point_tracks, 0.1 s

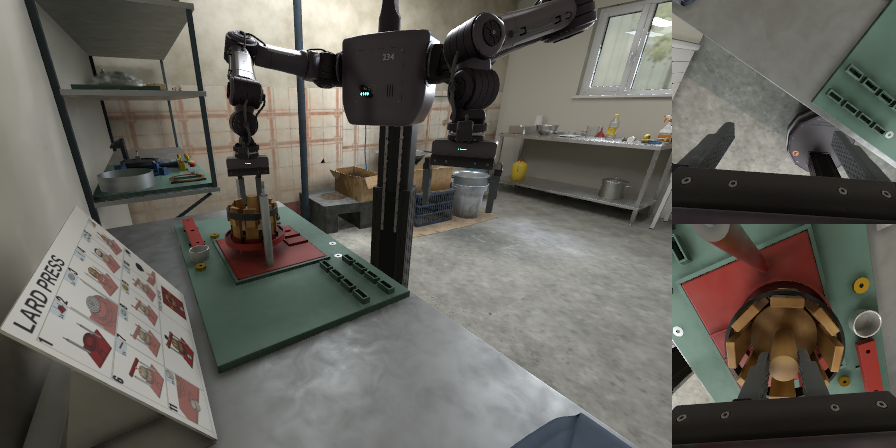R -244 -74 901, 1 93 37, -96 11 -25, 31. L 242 -45 624, 0 93 36, -87 -17 45, 110. Base. Camera 451, 0 -93 -36
0: (246.3, 156.0, 0.856)
1: (259.8, 197.0, 0.907)
2: (241.8, 198.5, 0.894)
10: (464.1, 139.3, 0.580)
11: (422.9, 196.4, 0.653)
12: (490.9, 205.5, 0.594)
base: (0.000, 0.000, 0.000)

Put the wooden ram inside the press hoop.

0: (246.2, 156.0, 0.856)
1: (262.0, 196.8, 0.908)
2: (239.4, 198.7, 0.892)
10: (464.1, 139.4, 0.580)
11: (422.9, 196.5, 0.653)
12: (490.9, 205.6, 0.594)
